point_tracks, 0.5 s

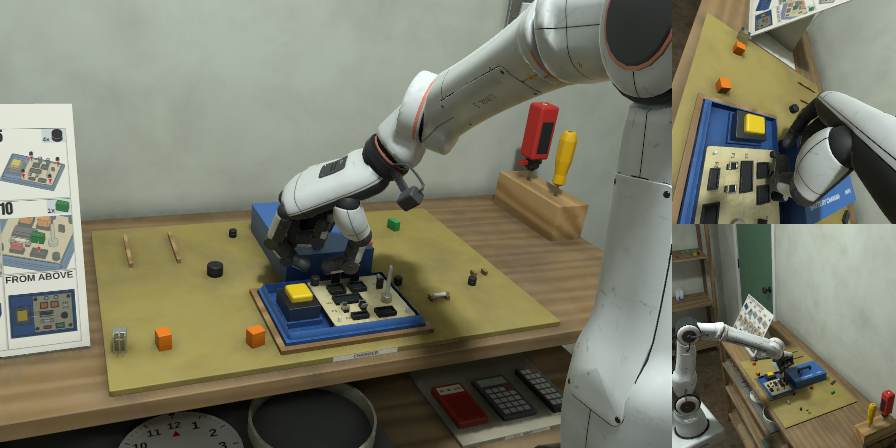R -29 67 935, -5 81 59, -98 -14 11, 4, tips 25 48 154, 25 85 157, 10 62 97, -14 59 84, -31 58 76. Base. Camera 1310, 9 -91 -41
0: (318.0, 200.3, 0.865)
1: (323.2, 270.9, 0.934)
2: (306.8, 268.5, 0.936)
3: (0.025, 0.048, 0.154)
4: (0.025, 0.085, 0.157)
5: (0.010, 0.062, 0.097)
6: (-0.014, 0.059, 0.084)
7: (-0.031, 0.058, 0.076)
base: (0.000, 0.000, 0.000)

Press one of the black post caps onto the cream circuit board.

0: (318.1, 201.3, 0.863)
1: (321.3, 271.9, 0.932)
2: (307.6, 269.7, 0.934)
3: (0.025, 0.056, 0.154)
4: (0.026, 0.076, 0.157)
5: (0.009, 0.062, 0.106)
6: (-0.014, 0.057, 0.094)
7: (-0.030, 0.056, 0.085)
